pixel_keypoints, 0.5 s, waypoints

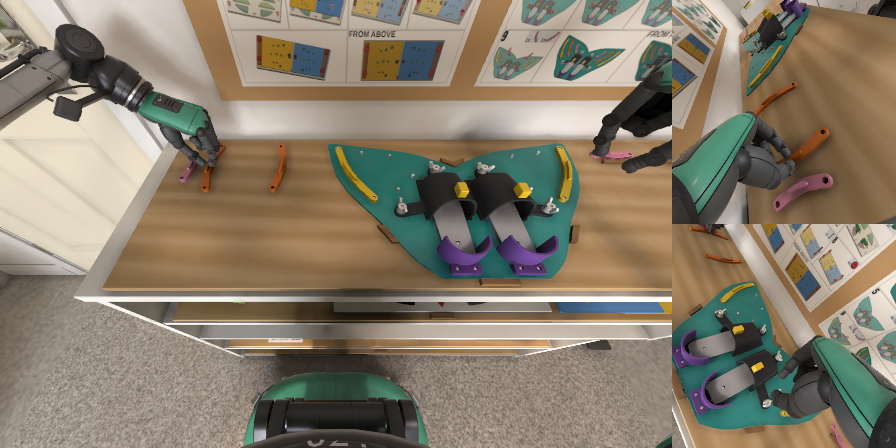R 349 -86 302, 0 58 82, -52 -70 49, 8, tips 15 30 124, 15 63 126, 6 44 74, -10 40 66, -21 39 59. L -274 -132 519, 3 57 82, -100 3 1, 0, tips 15 -39 123, 16 -57 125, 6 -44 71, -10 -40 62, -21 -40 56. Base. Head 0 43. Camera 383, 0 -57 -82

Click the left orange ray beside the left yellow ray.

R889220500792402504771386497t500500500i500500500m500500500r500500499l501500499 L339305452366393461377393462t500492497i501509497m500500494r500500496l500499496 B500500500 E500499
